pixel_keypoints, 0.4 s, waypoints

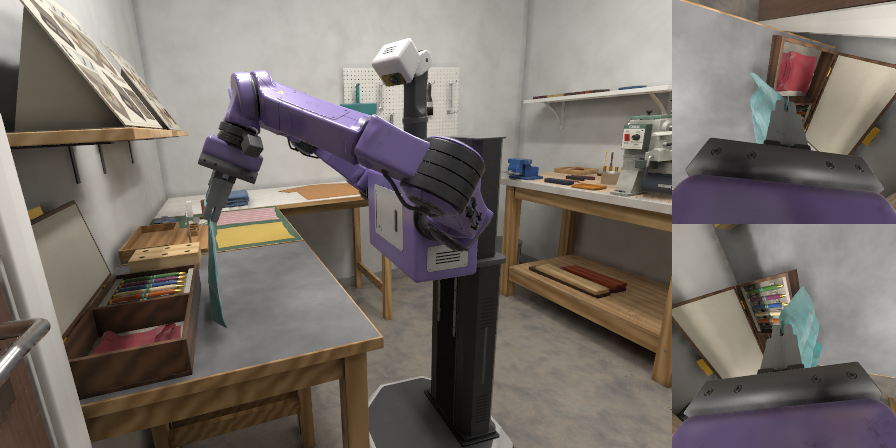R -277 -68 823, -37 92 11, 89 32 32, 3. L -214 -19 631, -37 92 10, -87 -30 -39, 3. Base. Camera 376, -5 -97 -26

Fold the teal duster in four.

R395376492369448489382454493 L399380480365475478381483480 B500500500
